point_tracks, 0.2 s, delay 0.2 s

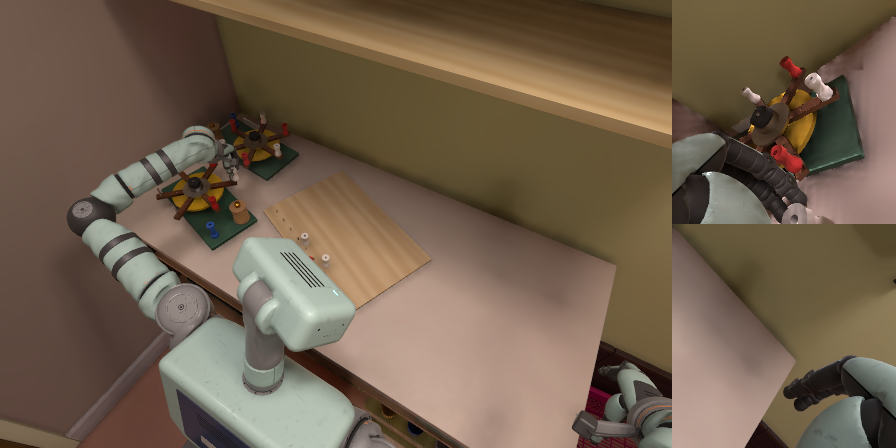R 376 253 533, 2 61 79, 53 -68 51, 81, tips 13 -10 103, 18 89 104, 3 90 105. L -308 -162 1129, 3 61 79, -12 79 -61, 13, tips 13 -26 104, 21 -52 105, 5 -52 105. Base. Camera 919, -3 -61 -79
0: (656.8, 378.1, 0.438)
1: (594.9, 437.0, 0.508)
2: (607.5, 371.4, 0.559)
3: (0.013, -0.010, 0.103)
4: (0.018, 0.089, 0.104)
5: (0.003, 0.090, 0.105)
10: (221.1, 136.7, 1.034)
11: (230.1, 172.5, 1.119)
12: (233.3, 164.7, 1.139)
13: (0.013, -0.026, 0.104)
14: (0.021, -0.052, 0.105)
15: (0.005, -0.052, 0.105)
base: (0.000, 0.000, 0.000)

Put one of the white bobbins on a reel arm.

0: (656.7, 378.0, 0.438)
1: (594.9, 437.0, 0.508)
2: (607.6, 371.4, 0.559)
10: (212.9, 129.2, 1.044)
11: (222.8, 163.6, 1.133)
12: (225.3, 159.0, 1.145)
13: (0.014, -0.036, 0.101)
14: (0.019, -0.046, 0.103)
15: (0.005, -0.048, 0.103)
